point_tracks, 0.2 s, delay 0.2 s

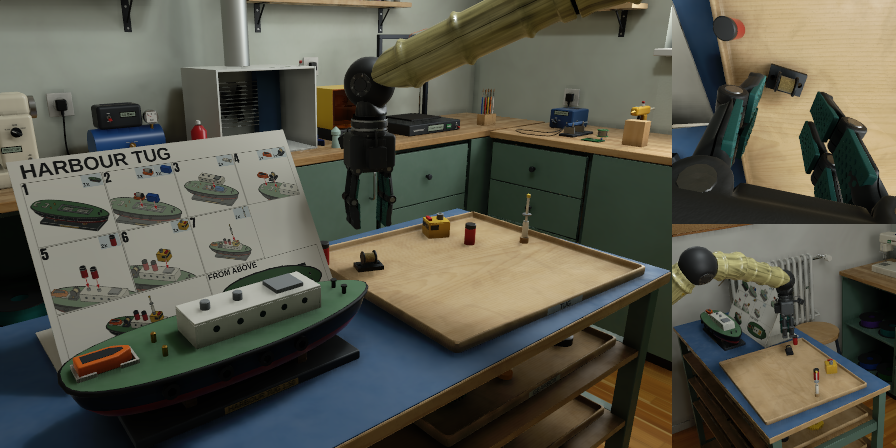R 59 -17 997, 1 95 30, 97 -9 24, 44. Camera 407, -1 -95 -31
0: (368.2, 147.7, 0.961)
1: (350.6, 215.2, 0.989)
2: (384.4, 212.2, 1.005)

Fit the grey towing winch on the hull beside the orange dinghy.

0: (368.8, 164.5, 0.972)
1: (351.2, 230.5, 1.001)
2: (384.8, 227.5, 1.016)
